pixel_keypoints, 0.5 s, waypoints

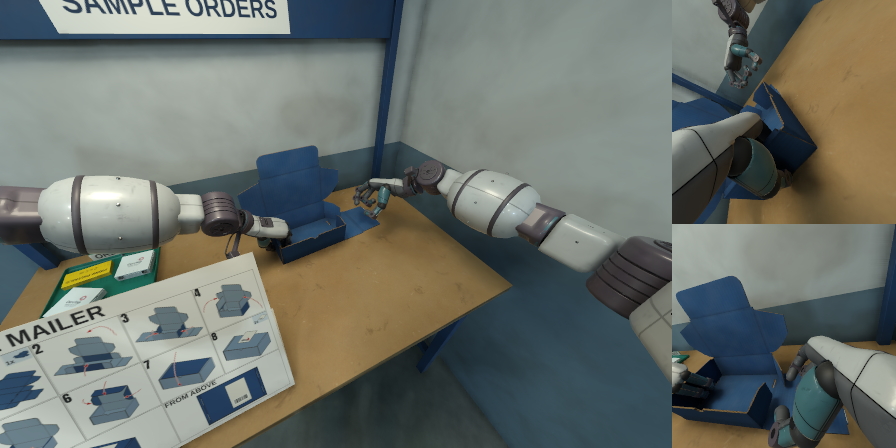R 85 -49 782, -64 73 23, -42 -58 69, 27, tips 24 25 134, 25 92 135, 9 54 93. L -203 76 749, -16 52 84, -88 30 -36, 4, tips 22 -50 152, 29 -74 153, 6 -74 154. Base. Head 3 40. Camera 566, 0 -77 -64

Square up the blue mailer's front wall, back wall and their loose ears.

R547438500534494457514462539t496431498i506568496m497604539 L436505500436533502441531497t500483494i500509497m500508497 B500500500
